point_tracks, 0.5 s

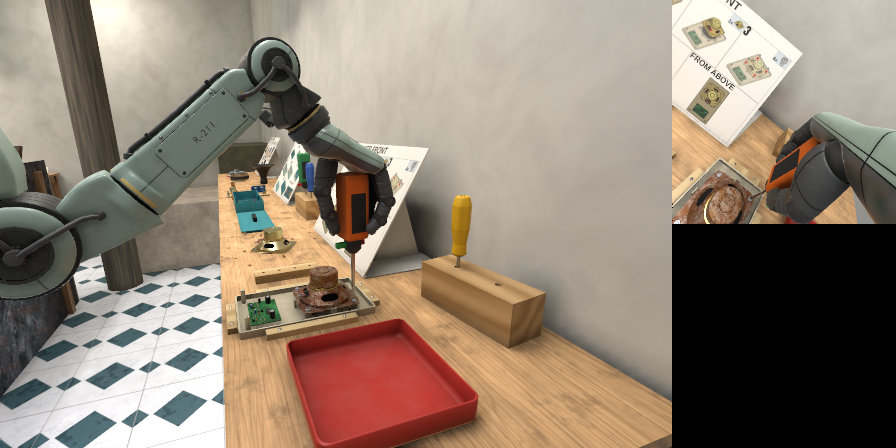R 26 -2 593, 4 96 26, 93 -13 34, 36, tips 20 27 148, 27 81 150, 5 83 150, -16 75 146. Base. Camera 310, -4 -97 -26
0: (348.5, 148.6, 0.562)
1: (335.0, 223.8, 0.584)
2: (365.6, 219.6, 0.603)
3: (0.020, 0.027, 0.148)
4: (0.027, 0.081, 0.150)
5: (0.005, 0.083, 0.150)
6: (-0.016, 0.075, 0.146)
base: (0.000, 0.000, 0.000)

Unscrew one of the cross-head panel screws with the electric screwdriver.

0: (348.1, 158.9, 0.567)
1: (339.3, 232.7, 0.590)
2: (361.5, 229.3, 0.604)
3: (0.022, 0.064, 0.136)
4: (0.027, 0.055, 0.141)
5: (0.006, 0.068, 0.145)
6: (-0.016, 0.075, 0.145)
